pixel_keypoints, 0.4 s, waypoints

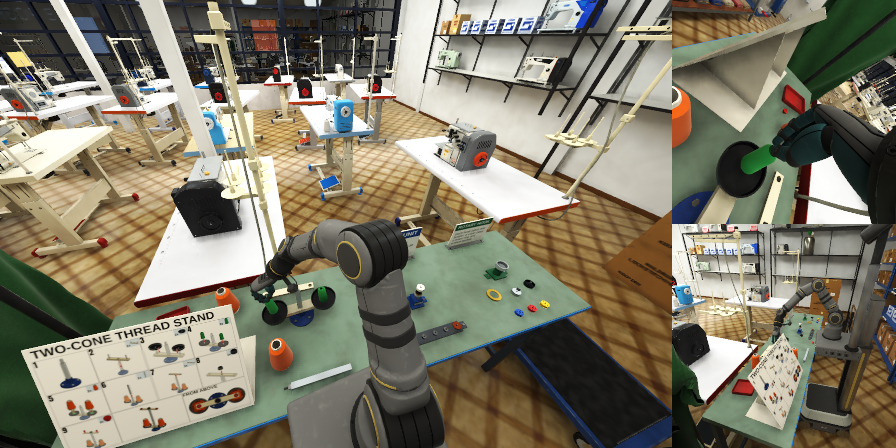R -218 233 700, 0 77 64, -99 11 -13, 0, tips 14 35 103, 18 47 105, 3 47 105. Base. Camera 776, 0 -77 -64

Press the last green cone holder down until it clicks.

R423583529436616526426618525t499492503i500500499m500500500 B500500500
